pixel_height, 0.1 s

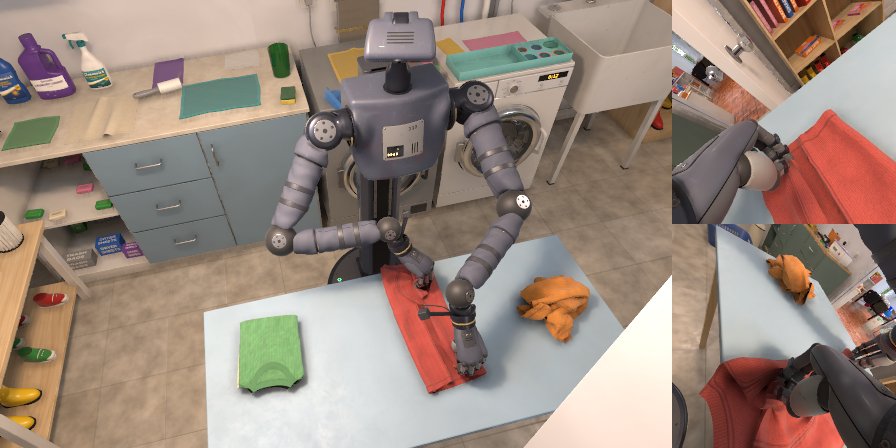R 191 1204 819, 0 100 0, 89 0 -46, 0, tips 17 46 122, 22 59 126, 4 55 125, -13 51 122, -28 52 110. L 266 1209 530, 1 100 0, -22 0 98, 0, tips 14 -52 120, 21 -59 126, 5 -51 123, -13 -50 122, -27 -52 109. Base. Camera 1237, -5 75 66, 100 6 0

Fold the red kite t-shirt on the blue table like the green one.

R419276032t501515493i498483494m501494497r500501500l500501500 L459364028t503491496i499516494m500502499r500499500l499499500 B500500500
